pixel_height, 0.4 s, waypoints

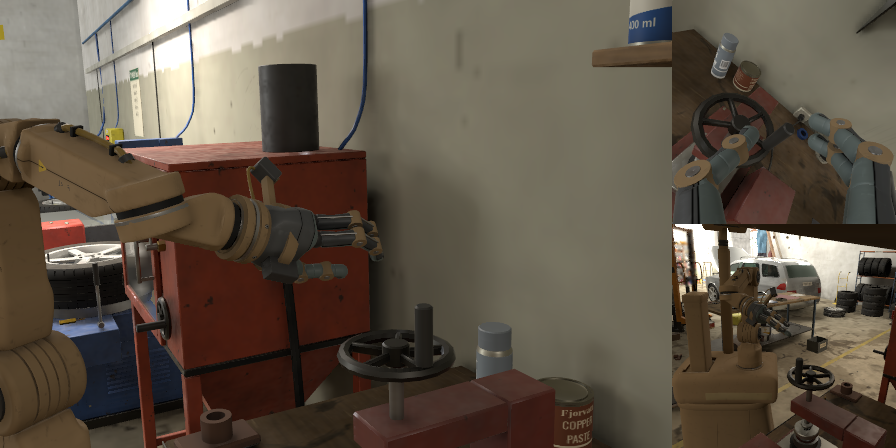R 14 157 654, 75 35 57, 64 -59 -48, 39, tips 0 -27 122, 10 26 123, -10 26 123. Camera 611, -1 18 98, 100 3 0

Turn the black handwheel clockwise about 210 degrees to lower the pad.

R382261451558516515501t500500500i500500500m500500500
